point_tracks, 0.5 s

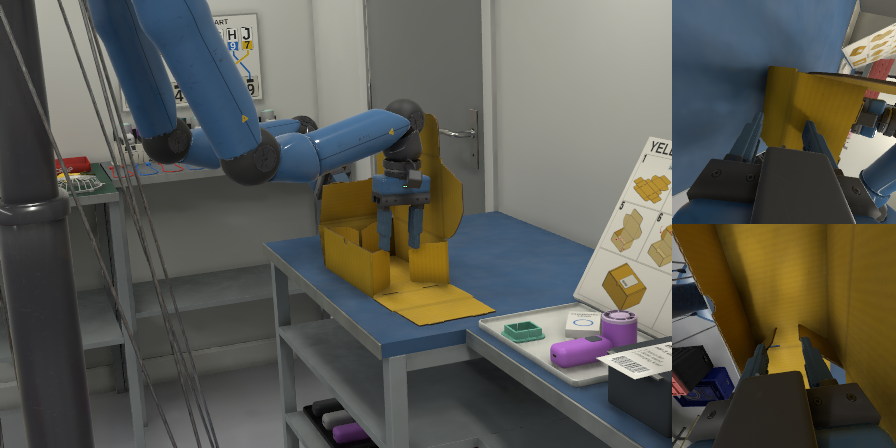R 115 33 1768, -2 98 21, 93 -6 36, 49. L 25 -30 1990, 45 75 -49, 19 -62 -76, 57. Base. Camera 534, -6 -97 -23
0: (400.6, 176.0, 1.742)
1: (381.1, 242.3, 1.755)
2: (415.3, 239.8, 1.780)
10: (321.3, 166.3, 2.049)
11: (351.0, 196.3, 1.961)
12: (343.4, 220.0, 2.019)
base: (0.000, 0.000, 0.000)

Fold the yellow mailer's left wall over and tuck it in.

0: (401.8, 182.5, 1.742)
1: (381.4, 248.8, 1.754)
2: (416.5, 246.4, 1.780)
10: (332.4, 167.1, 1.988)
11: (363.1, 206.0, 1.913)
12: (352.9, 225.1, 1.978)
